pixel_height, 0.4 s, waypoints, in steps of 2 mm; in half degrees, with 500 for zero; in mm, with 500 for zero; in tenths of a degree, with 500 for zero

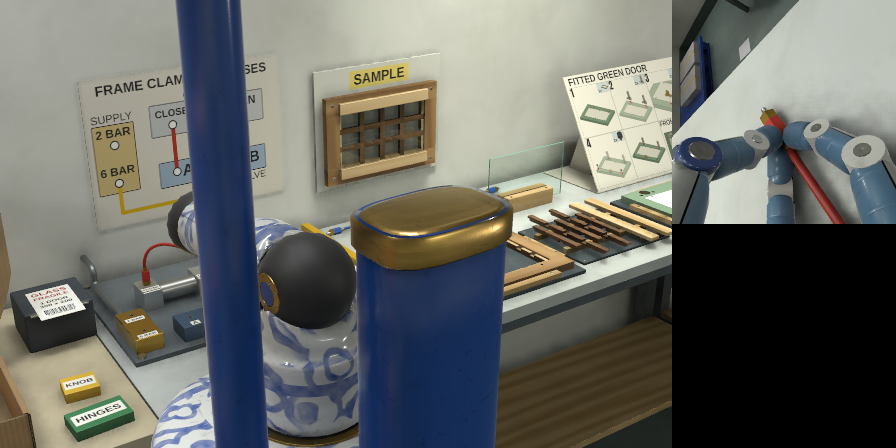R -39 773 1379, 70 57 -43, -49 82 30, 5, tips 0 -10 146, 10 2 146, -10 2 146. Base. Camera 1587, -1 38 92, 100 2 0

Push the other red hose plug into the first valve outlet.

R321321414500500500495t500506497i492498497m509498496 B500500500
